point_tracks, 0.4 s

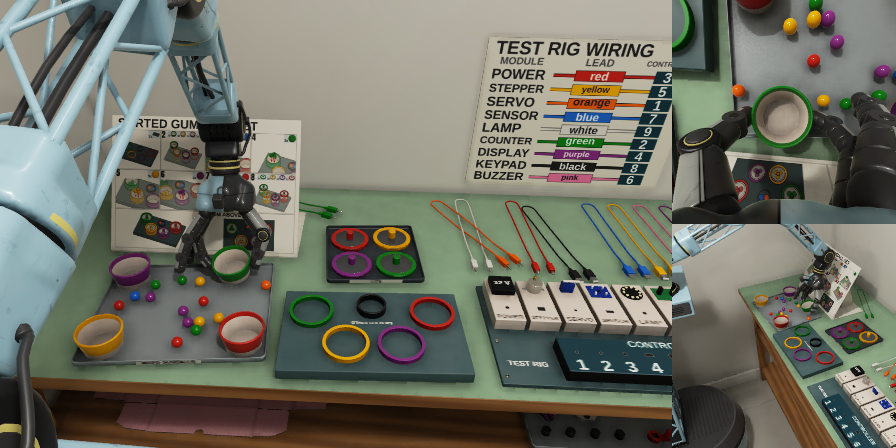R -216 72 1037, 1 97 22, -100 1 1, 70, tips 0 -50 176, 30 95 176, 0 43 178, -30 95 176. Camera 679, 1 -84 -54
0: (226.0, 200.5, 1.011)
1: (251.5, 257.9, 1.037)
2: (207.7, 258.4, 1.038)
3: (0.000, -0.050, 0.176)
4: (0.030, 0.095, 0.176)
5: (0.000, 0.043, 0.178)
6: (-0.030, 0.095, 0.176)

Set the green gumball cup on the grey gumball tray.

0: (226.7, 203.1, 1.030)
1: (247.9, 260.7, 1.043)
2: (211.5, 261.8, 1.042)
3: (0.000, -0.044, 0.176)
5: (0.000, 0.035, 0.177)
